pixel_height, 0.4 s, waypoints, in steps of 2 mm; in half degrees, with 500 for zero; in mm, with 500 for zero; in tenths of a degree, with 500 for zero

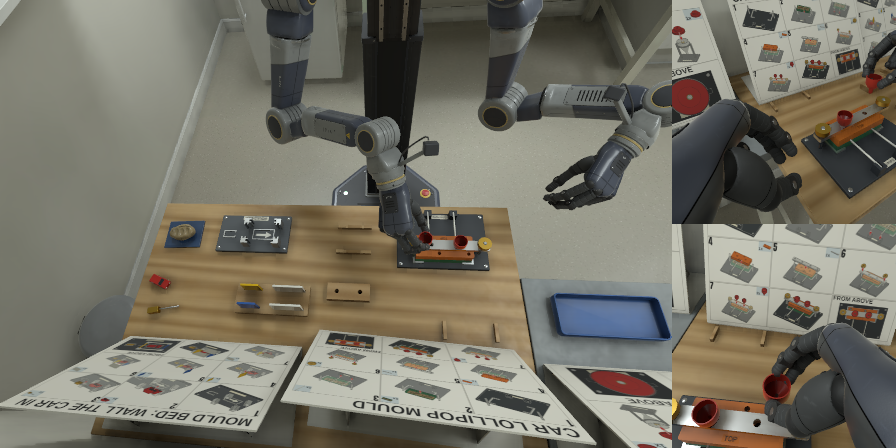R 118 702 325, 53 83 -16, -28 -1 -96, 23, tips 15 28 125, 24 67 125, 7 66 125, -10 42 56, -22 41 51. L 395 675 403, -59 81 5, 28 15 95, 16, tips 15 -31 124, 23 -62 125, 7 -62 125, -10 -40 66, -21 -39 60. Base. Camera 1647, -9 88 46, 100 10 0

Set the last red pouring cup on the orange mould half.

R431235460500493499485t501512497i499494498m500495498r500500500l501500501 L552192486500500500501t500500500r500500500l499500500 B500500500
